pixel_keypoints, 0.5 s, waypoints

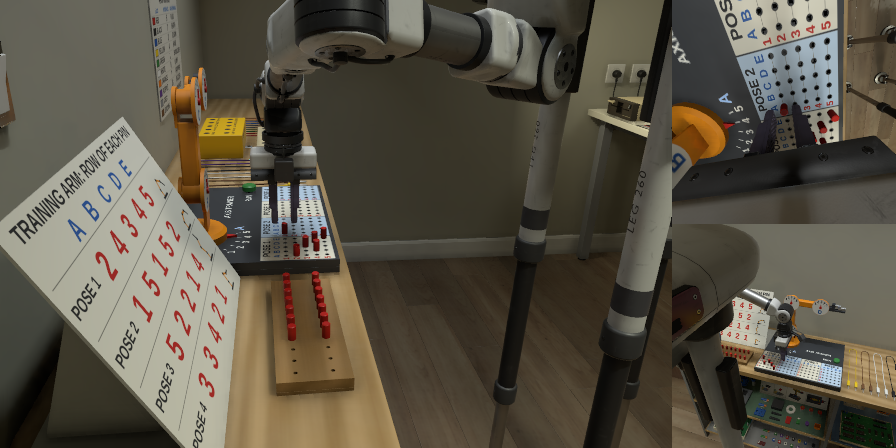R -92 -15 1023, -2 92 38, 99 -3 11, 23. Camera 430, 1 -93 -37

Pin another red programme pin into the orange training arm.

R466423310452539318481537319
